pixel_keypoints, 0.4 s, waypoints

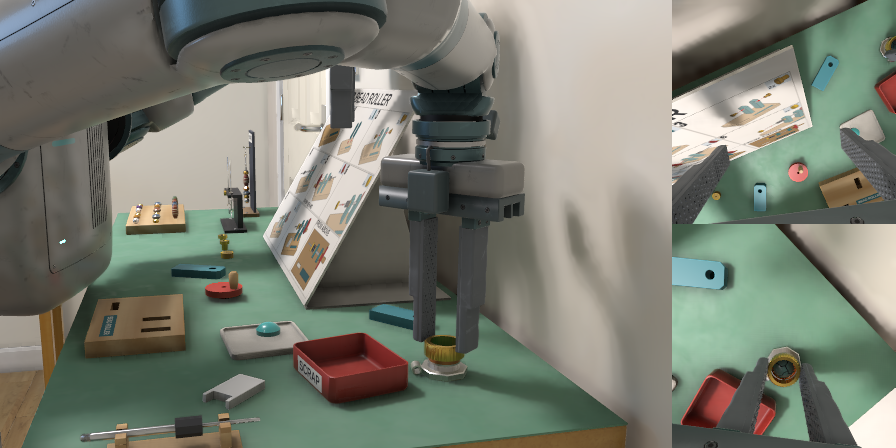R 104 104 690, 0 98 19, 75 12 -65, 37. L 9 -136 903, 0 98 19, -5 19 -98, 128. Camera 275, 0 -98 -19

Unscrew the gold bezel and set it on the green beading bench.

R611456497587633493628649502 L507189501504341501508333501
